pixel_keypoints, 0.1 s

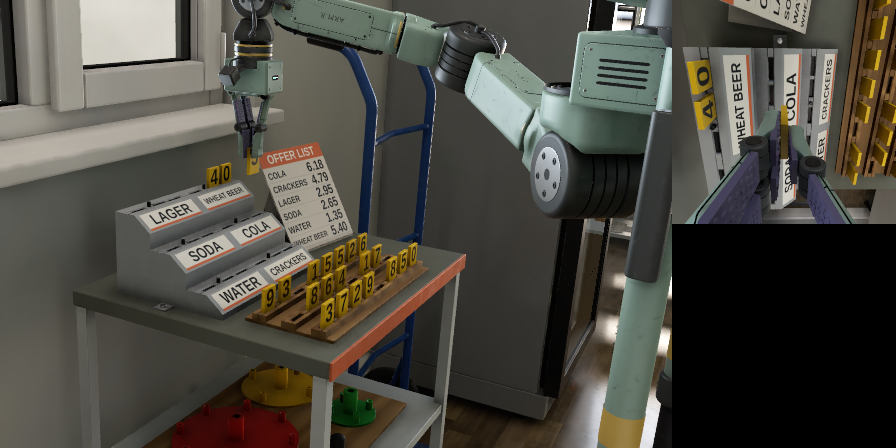R -142 -131 1356, -4 96 27, 89 16 -43, 5. Base. Camera 485, 5 -96 -28

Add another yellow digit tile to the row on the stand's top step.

R386283497381388497391391499
